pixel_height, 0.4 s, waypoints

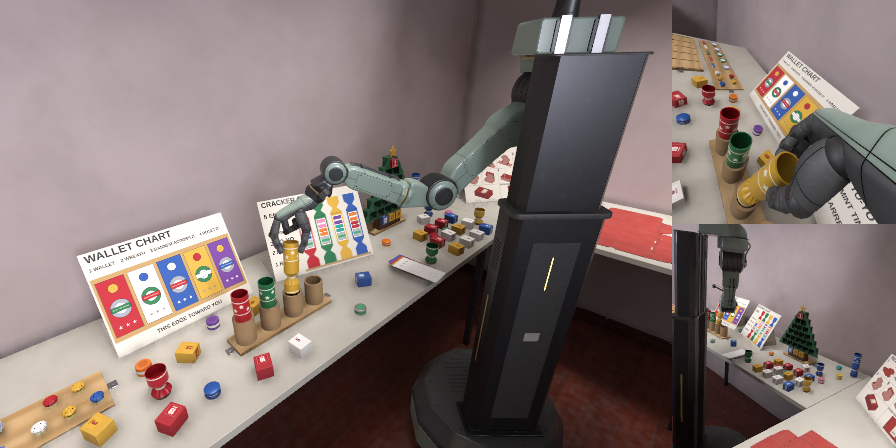R -145 499 922, -4 98 -22, -99 -1 12, 40, tips 19 25 148, 31 83 150, 9 84 150, -14 52 67. Base. Camera 727, -1 42 91, 100 2 0

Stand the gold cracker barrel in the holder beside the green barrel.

R290246226503500500485t501511498i499494499m500495499r500500500
